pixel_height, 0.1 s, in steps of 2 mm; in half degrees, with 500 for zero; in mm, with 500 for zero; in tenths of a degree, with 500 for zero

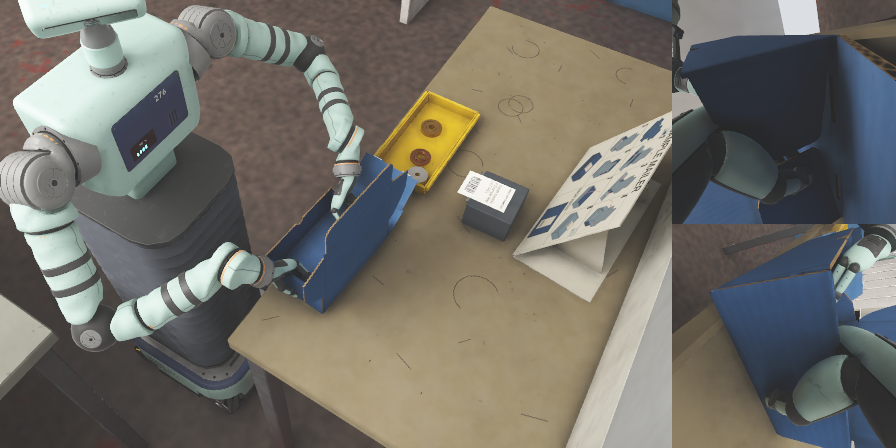R -78 1142 602, 40 86 -32, 61 1 79, 3, tips 12 32 103, 18 48 104, 2 49 103. L 58 1130 769, 60 60 -53, 72 -11 68, 9, tips 19 -27 104, 18 -50 105, 4 -46 102. Base. Camera 2063, 0 83 56, 100 0 0

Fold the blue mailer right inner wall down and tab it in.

R298292459499499498497t507534478i498480489m502491495 L358224466500500500515t492508500i500494501m499491502
